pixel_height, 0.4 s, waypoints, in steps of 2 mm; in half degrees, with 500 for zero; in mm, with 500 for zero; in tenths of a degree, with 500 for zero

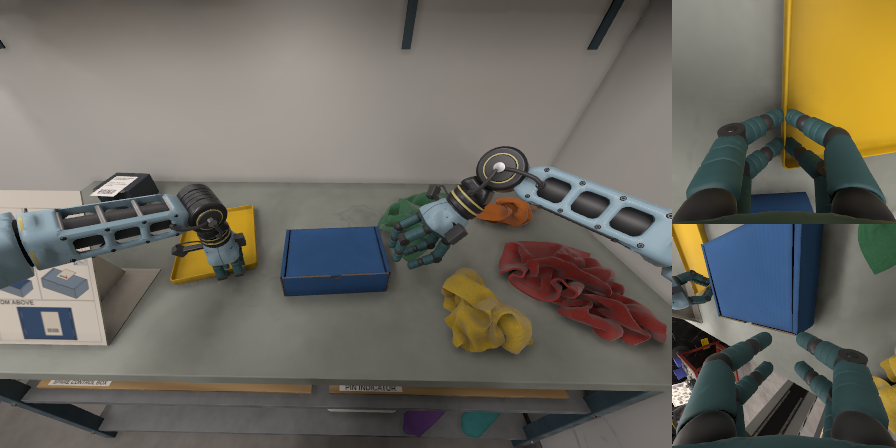R 137 377 350, -57 82 -3, 82 57 5, 24, tips 19 -20 131, 19 21 131, -19 20 131, -19 -20 131. L -251 488 402, -6 98 19, -29 -20 94, 0, tips 18 7 130, 19 -6 131, -19 -7 130, -19 6 131. Base. Camera 1328, 0 65 76, 100 0 0

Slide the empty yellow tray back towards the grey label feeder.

R403252476500500500501i500499500m500500500r500499500 L220242420507500502501t500485492i500524486m500521488r500476486 B500500500
